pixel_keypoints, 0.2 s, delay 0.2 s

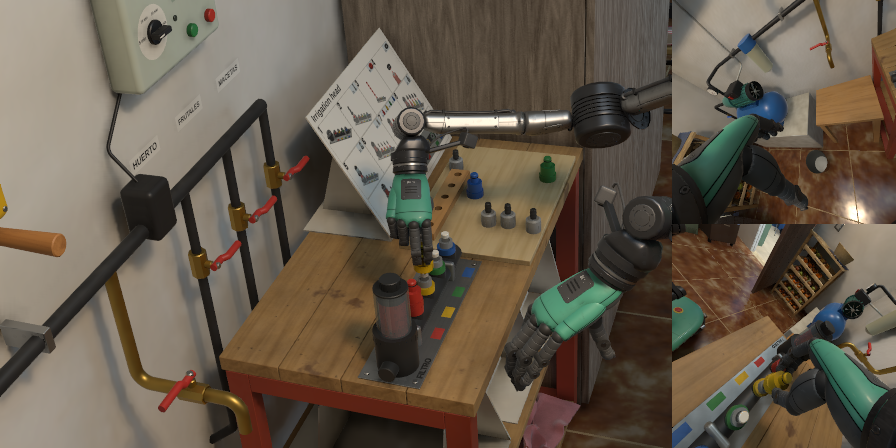R 150 48 1903, 9 84 54, -8 54 -84, 22, tips 15 29 124, 24 65 125, 6 65 124, -10 43 56, -22 42 51. L 276 167 1345, 12 84 54, 98 -18 7, 96, tips 15 12 123, 21 -106 124, 4 -106 125, -13 -107 122, -28 -104 102. Base. Camera 1970, -11 -83 -54

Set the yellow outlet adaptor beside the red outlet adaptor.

R582466505586546502585559508t502517495i499491498m500493498r500499500l500500500 L722584500 B500500500
